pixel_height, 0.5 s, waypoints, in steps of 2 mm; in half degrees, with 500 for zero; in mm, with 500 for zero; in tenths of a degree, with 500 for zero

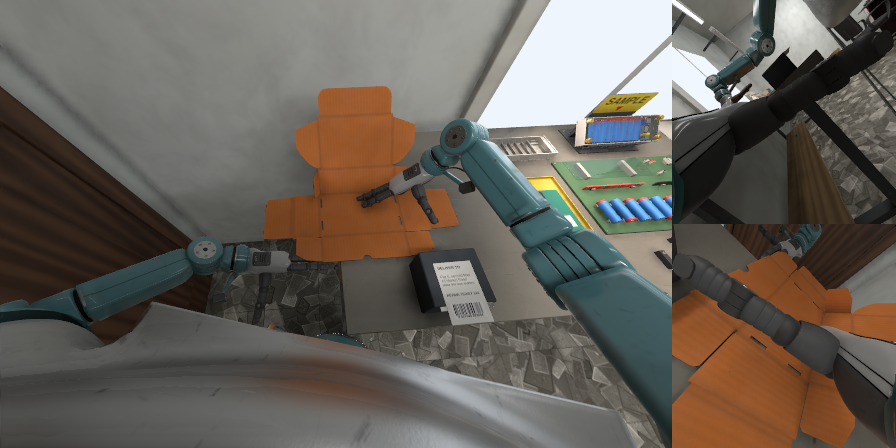R 181 507 360, 16 99 1, -99 16 1, 96, tips 122 1 32, 28 149 90, 4 162 90. L -100 580 188, 48 88 4, -88 48 -7, 96, tips 122 -2 32, 27 -143 97, 4 -155 101. Base. Camera 1303, 0 86 51, 100 0 0

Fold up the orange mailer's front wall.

R401207393498501492500t500500500i496488514m498486518 L300262392497492518500t500501499i500500500m500494492 B500500500
